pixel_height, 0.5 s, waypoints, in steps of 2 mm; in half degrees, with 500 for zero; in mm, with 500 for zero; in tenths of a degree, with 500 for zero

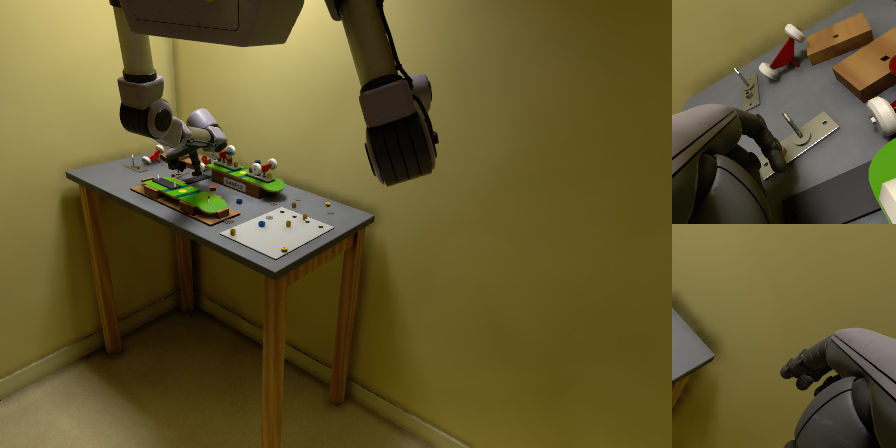R 196 343 1079, 0 100 0, 34 0 94, 96, tips 15 -12 123, 26 105 124, 5 106 125, -16 106 122, -40 102 103. L -452 542 1443, 5 100 8, 90 -2 -43, 28, tips 15 -16 109, 24 -76 110, 5 -43 74, -11 -40 66, -27 -38 59. Base. Camera 1348, 4 43 90, 100 -8 0

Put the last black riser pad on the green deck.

R402167503 L193165415504499498501t500501500i500500500m500500500r500500500l500500500
